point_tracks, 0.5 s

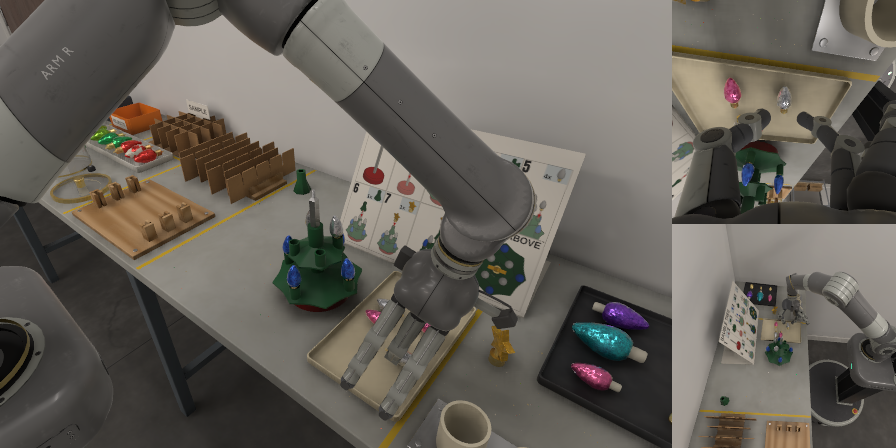R 108 173 642, -21 71 67, -56 47 -68, 35, tips 0 -30 176, 30 125 157, 0 28 178, -30 125 157. Base. Camera 571, -2 -83 -56
0: (435.1, 288.0, 0.562)
1: (413.6, 324.4, 0.661)
2: (397.6, 348.2, 0.623)
3: (0.000, -0.030, 0.176)
4: (0.030, 0.125, 0.157)
5: (0.000, 0.028, 0.178)
6: (-0.030, 0.125, 0.157)
base: (0.000, 0.000, 0.000)

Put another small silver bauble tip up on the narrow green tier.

0: (432.1, 306.7, 0.581)
1: (410.6, 340.8, 0.677)
2: (397.0, 362.1, 0.644)
3: (0.000, -0.028, 0.176)
4: (0.030, 0.122, 0.160)
5: (0.000, 0.027, 0.179)
6: (-0.030, 0.122, 0.160)
